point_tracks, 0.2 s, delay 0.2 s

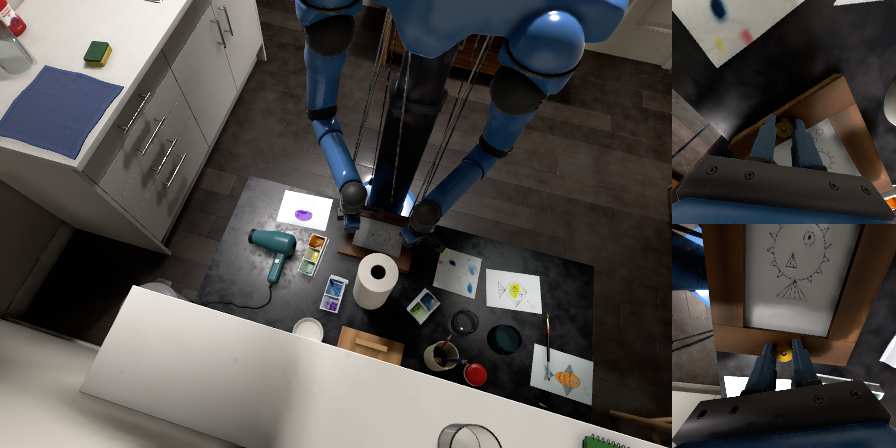R 47 6 1311, -2 40 91, 4 91 -40, 25. L 251 62 1289, -1 40 92, -87 44 -21, 25. Base. Camera 1244, 2 -40 -91
0: (350.8, 209.4, 1.201)
1: (348.5, 218.7, 1.320)
2: (349.3, 230.9, 1.302)
10: (417.6, 227.5, 1.179)
11: (404.4, 244.6, 1.284)
12: (415.6, 238.5, 1.294)
base: (0.000, 0.000, 0.000)

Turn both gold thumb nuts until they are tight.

0: (350.8, 209.4, 1.202)
1: (351.1, 223.0, 1.314)
2: (346.7, 226.6, 1.308)
10: (417.5, 227.4, 1.179)
11: (407.1, 240.5, 1.290)
12: (412.9, 242.5, 1.288)
